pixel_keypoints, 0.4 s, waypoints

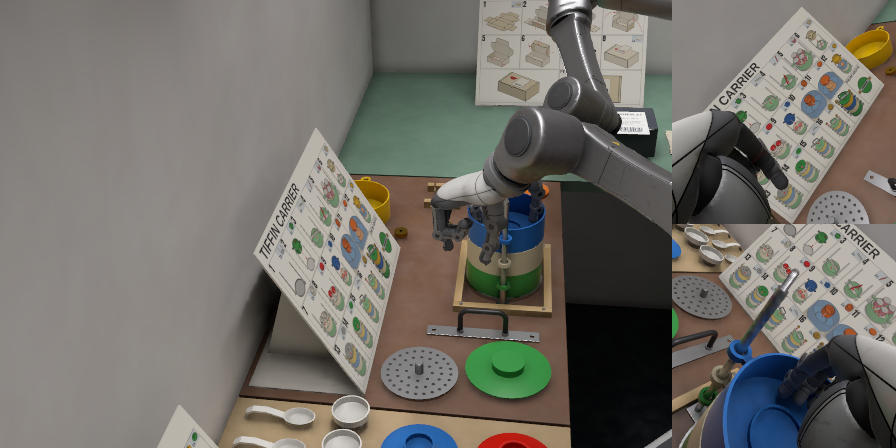R 310 -5 1516, 6 84 53, -98 16 -13, 76, tips 11 5 134, 25 96 136, 7 98 135, -11 98 131. L 188 34 1222, 7 84 53, 80 27 -53, 27, tips 14 -21 134, 16 -81 136, 7 -47 80, -11 -43 72. Base. Camera 950, -7 -85 -53

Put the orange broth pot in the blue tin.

R674406500685491498657498502t502537495i499478499m500487499r500497500 L630422507650540502610521511t497513500i500487500m500500500r500499500 B500500500
